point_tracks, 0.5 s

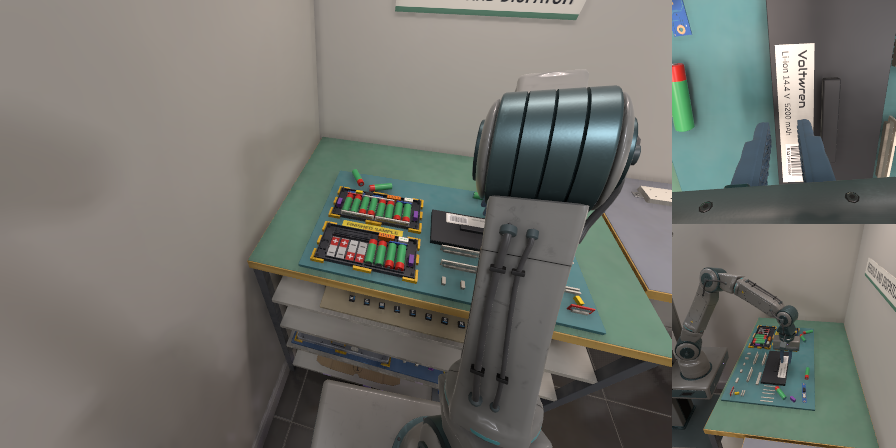R 361 -41 666, 0 70 71, -22 69 -69, 22. Base. Camera 515, 0 -70 -72
0: (509.6, 162.6, 0.581)
1: (485.7, 200.3, 0.681)
2: (488.4, 211.7, 0.652)
base: (0.000, 0.000, 0.000)

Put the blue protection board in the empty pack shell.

0: (550.8, 154.2, 0.620)
1: (522.6, 191.0, 0.720)
2: (527.0, 201.4, 0.691)
